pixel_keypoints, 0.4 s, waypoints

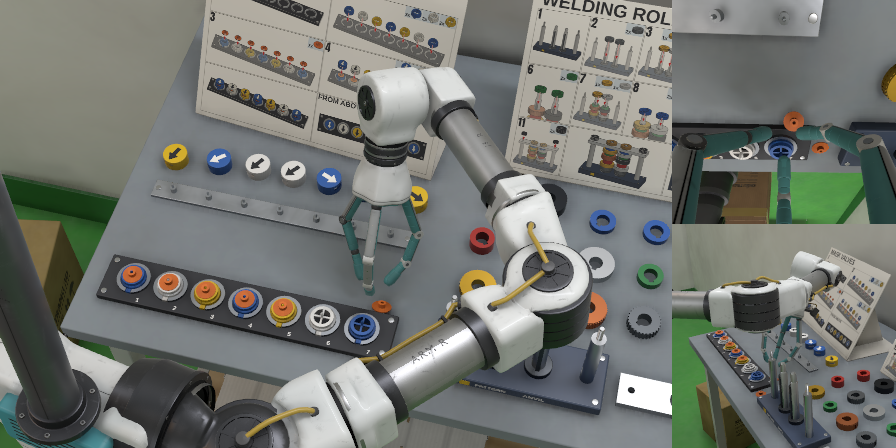R 55 81 1638, -6 85 52, 72 40 -57, 32, tips 0 -23 200, 19 11 200, -19 11 199. Base. Camera 1468, -4 -56 -83

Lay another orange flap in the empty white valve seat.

R554482512533576510561600508t500500500i500499500m500500501 B500500500
